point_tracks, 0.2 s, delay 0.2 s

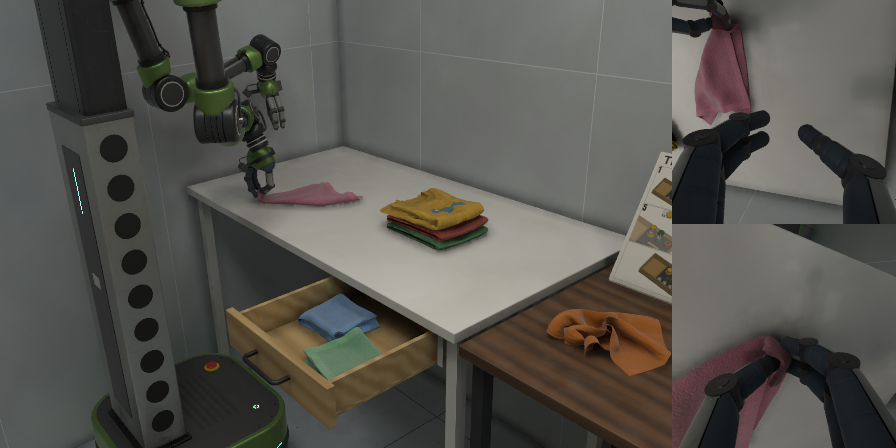R -226 -95 1994, -10 81 58, -82 -39 41, 0, tips 0 -5 145, 12 5 146, -12 4 147. L -187 -316 2135, 22 97 13, -30 -6 95, 27, tips 0 23 146, 12 -22 147, -12 -21 147. Base. Camera 1479, -5 -92 -38
0: (260.2, 155.8, 1.925)
1: (261.3, 192.3, 1.990)
2: (256.0, 189.7, 1.998)
3: (0.000, -0.005, 0.145)
4: (0.012, 0.005, 0.146)
5: (-0.012, 0.004, 0.147)
10: (267.2, 85.8, 2.120)
11: (274.5, 124.0, 2.158)
12: (277.7, 122.7, 2.113)
13: (0.000, 0.023, 0.146)
14: (0.012, -0.022, 0.147)
15: (-0.012, -0.021, 0.147)
base: (0.000, 0.000, 0.000)

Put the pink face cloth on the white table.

0: (258.5, 154.7, 1.928)
1: (261.8, 192.2, 1.989)
2: (252.4, 187.6, 2.004)
3: (0.000, -0.021, 0.145)
4: (0.012, 0.020, 0.146)
5: (-0.012, 0.019, 0.146)
13: (0.000, 0.022, 0.146)
